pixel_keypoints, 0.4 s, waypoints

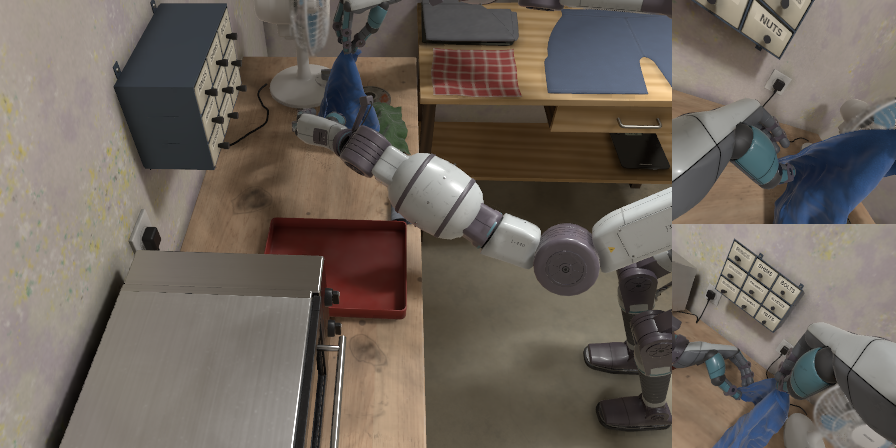R 32 -405 1348, -30 66 69, -95 -14 -28, 0, tips 21 51 153, 30 63 155, 5 59 154. L -32 -257 1431, 10 -39 92, 99 3 -10, 31, tips 21 -32 153, 30 -84 155, 6 -84 154. Base. Camera 1855, -4 -67 -74

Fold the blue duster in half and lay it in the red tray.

R531159500t502522492i499486494m501493496 L480354509498337509474337509t500500500i500500500m500500500 B501500500
